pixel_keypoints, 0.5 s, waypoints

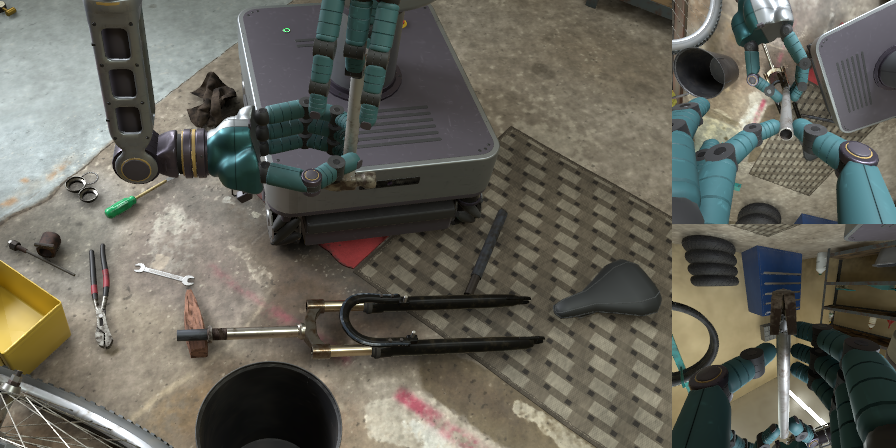R 13 -128 1268, 99 -3 12, -10 -77 63, 22, tips 0 -27 231, 37 23 234, 0 23 234, -37 23 234. L 37 -254 1110, -7 65 76, 22 -73 64, 15, tips 0 27 232, 37 -124 232, 0 -17 234, -37 -124 232. Camera 1402, 7 -64 -76

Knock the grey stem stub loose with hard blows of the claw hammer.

R439391500509400502506377499t500502500i500499500m500498500r500498500 L531145498524241494522253503t500481493i500500500m500528487r500500500
